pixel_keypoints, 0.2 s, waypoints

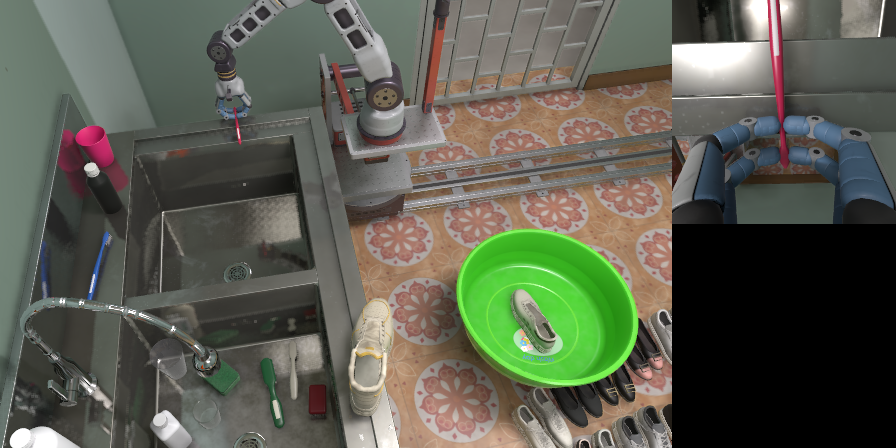R -339 -365 1832, 4 69 72, -99 15 -8, 2, tips 19 -10 130, 18 8 130, -18 12 130, -18 -11 130. Base. Camera 2147, -2 -59 -80

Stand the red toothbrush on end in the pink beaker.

R391278485400326485396326485t500504497i500491495m500491495r500510495 B500500500
